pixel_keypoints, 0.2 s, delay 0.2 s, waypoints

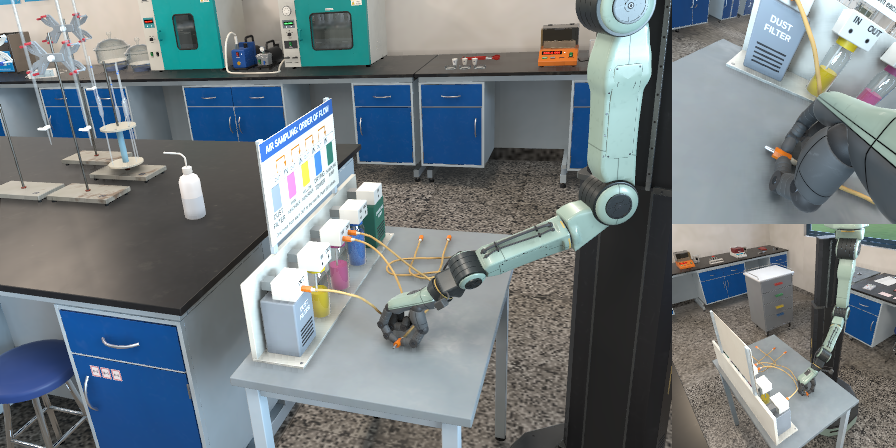R 152 291 1566, -13 94 31, -84 -27 47, 0, tips 23 42 128, 24 68 131, 8 52 78, -13 50 70. Base. Camera 895, -9 -92 -39

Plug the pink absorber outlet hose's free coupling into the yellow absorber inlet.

R568586490565657489556652492t502522487i505478485m500501498r500503497
